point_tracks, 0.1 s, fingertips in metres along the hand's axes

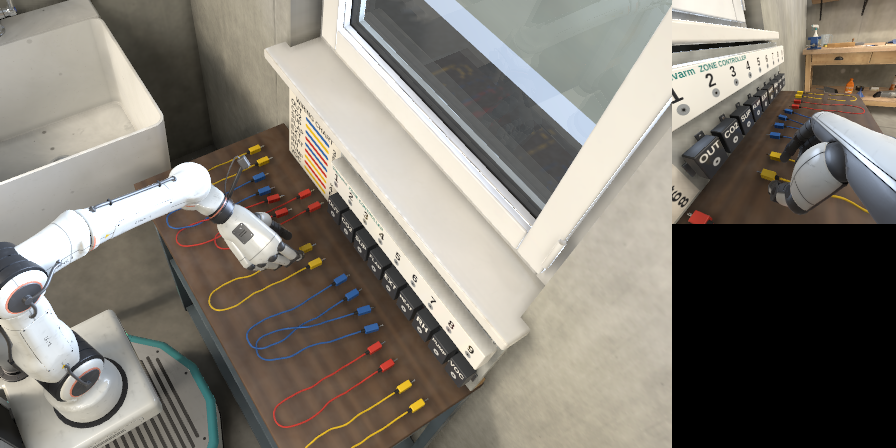R -106 50 1399, 47 18 86, 53 72 -44, 21, tips 22 37 176, 22 97 178, 9 62 105, -14 57 94, -30 56 85. Base. Camera 1248, 7 -55 -83
0: (262.4, 235.3, 1.296)
1: (286.9, 237.3, 1.408)
2: (295.3, 249.9, 1.390)
3 thumb: (0.022, 0.037, 0.176)
4 index: (0.022, 0.097, 0.178)
5 middle: (0.009, 0.062, 0.105)
6 ring: (-0.014, 0.057, 0.094)
7 little: (-0.030, 0.056, 0.085)
base: (0.000, 0.000, 0.000)

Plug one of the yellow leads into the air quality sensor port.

0: (268.8, 237.4, 1.315)
1: (293.2, 240.1, 1.427)
2: (300.8, 252.1, 1.409)
3 thumb: (0.022, 0.039, 0.176)
4 index: (0.022, 0.094, 0.177)
5 middle: (0.009, 0.062, 0.104)
6 ring: (-0.014, 0.057, 0.093)
7 little: (-0.030, 0.056, 0.084)
